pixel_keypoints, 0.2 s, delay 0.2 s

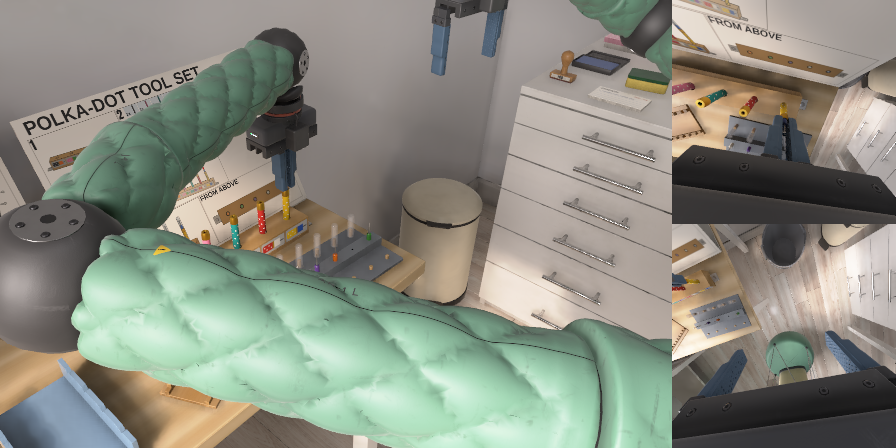R 198 -257 885, 0 81 59, 76 -38 53, 110. L -85 -72 961, 0 81 59, 68 -43 59, 7. Camera 620, 1 -81 -59

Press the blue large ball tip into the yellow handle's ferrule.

R638134501 L445336502456428505441441498
